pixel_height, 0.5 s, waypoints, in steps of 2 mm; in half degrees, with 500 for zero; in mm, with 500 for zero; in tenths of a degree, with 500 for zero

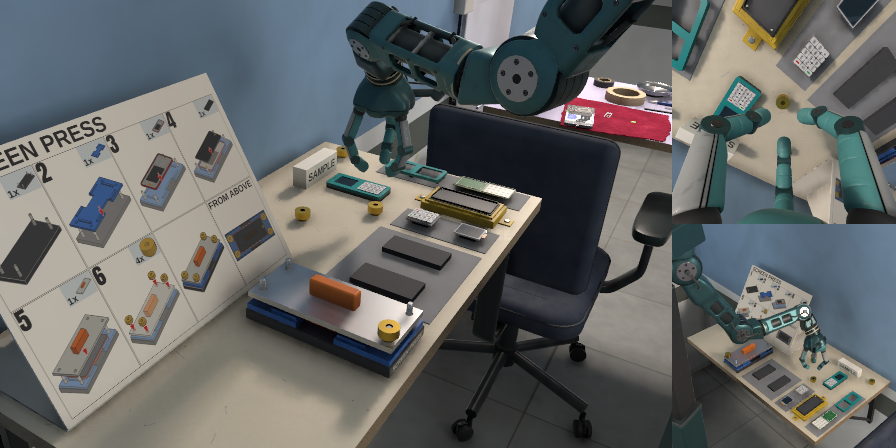R 87 453 1017, 0 100 0, -36 0 -93, 37, tips 0 -27 152, 23 13 152, -23 13 152. Base. Camera 1392, 1 49 87, 100 -3 0

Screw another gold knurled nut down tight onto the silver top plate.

R378162469500500500499t500500500i500500500m501500500 B500500502
